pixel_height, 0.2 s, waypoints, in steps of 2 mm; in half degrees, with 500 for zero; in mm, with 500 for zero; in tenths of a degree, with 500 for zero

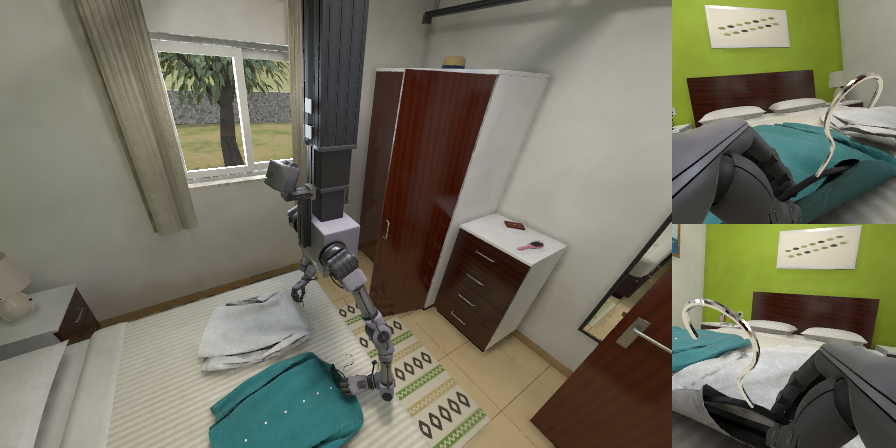R -188 1341 1239, 3 76 -65, -77 -40 -49, 6, tips 14 32 124, 21 52 124, 5 54 124, -11 55 121, -30 56 109. L 105 1338 714, -55 75 36, 82 41 40, 7, tips 14 -32 124, 21 -50 124, 5 -58 125, -12 -62 121, -30 -58 109. Base. Camera 1979, 2 50 86, 100 -5 0

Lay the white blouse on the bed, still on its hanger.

R299299319502500499501t500500500i500501500m500501500r500501500l500501500 L344381319502499497501t500500500i500499500m500499500r500499500l500499500 B500500500
